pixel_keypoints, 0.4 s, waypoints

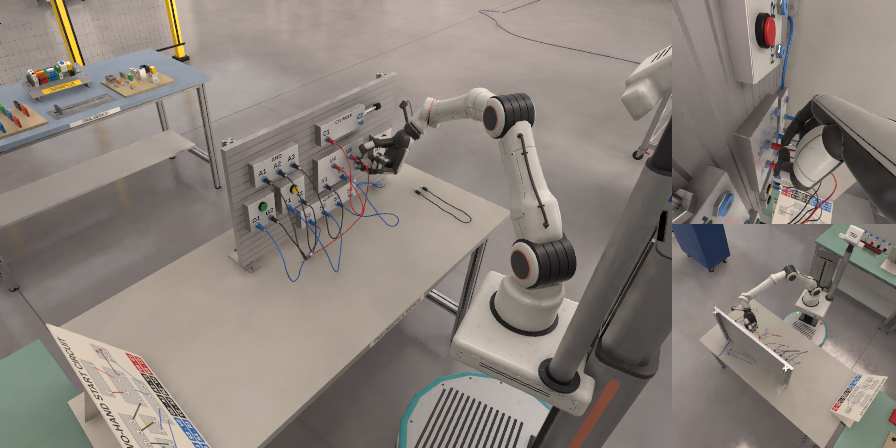R 69 -212 1624, -96 24 -16, 7 74 67, 0, tips 23 53 155, 26 79 158, 9 62 91, -14 59 81, -31 59 74. Base. Camera 1093, 1 -78 -63

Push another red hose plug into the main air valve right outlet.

R551391503517397501517408505t506520489i505480488m500502499r500502499l500500499
